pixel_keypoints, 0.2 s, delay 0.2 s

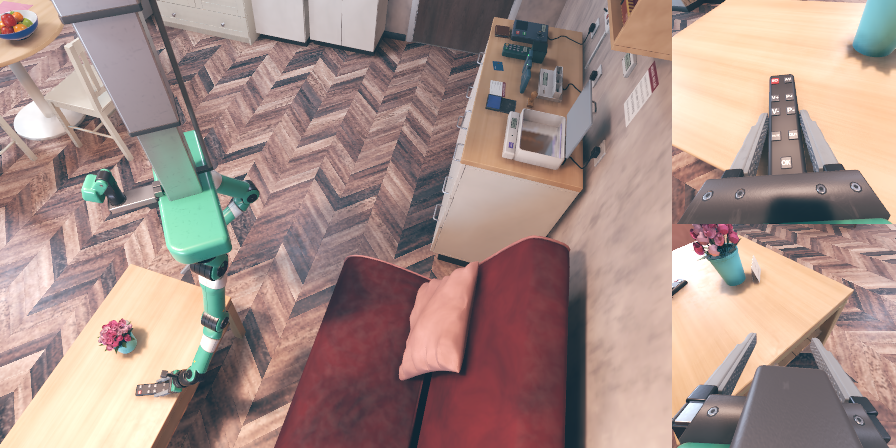R -723 192 1948, -67 70 23, -43 -63 65, 80. L -734 679 1720, -80 40 45, -9 -81 57, 45. Base. Camera 2269, 1 -58 -82

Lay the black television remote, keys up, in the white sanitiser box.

R361533500 L336731464318730465316750468 B500500500
